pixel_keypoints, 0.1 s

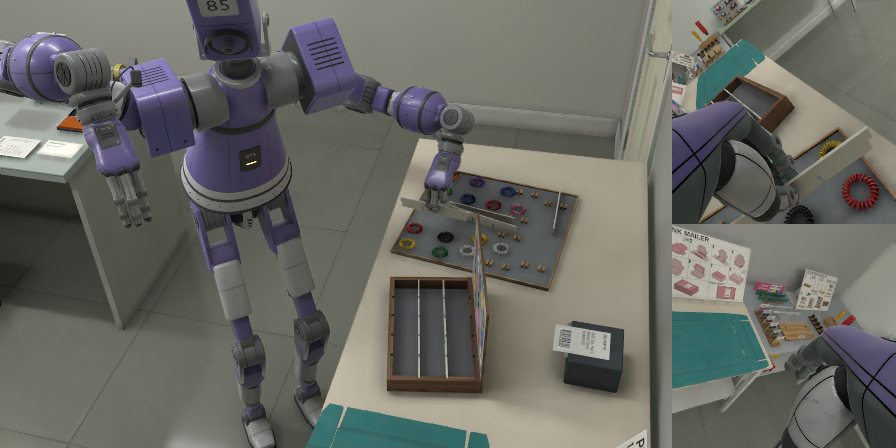R -342 -46 1372, 6 77 64, 43 56 -71, 96, tips 15 -12 123, 21 106 124, 4 106 125, -13 107 122. L 250 -47 2057, 3 80 60, 42 -56 72, 0, tips 15 -40 123, 24 -53 125, 6 -53 125, -10 -43 56. Base. Camera 1397, -6 -77 -64

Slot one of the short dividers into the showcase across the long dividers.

R283370500 L591428481590486482587492482t502482493i498509496m500509496r500500500
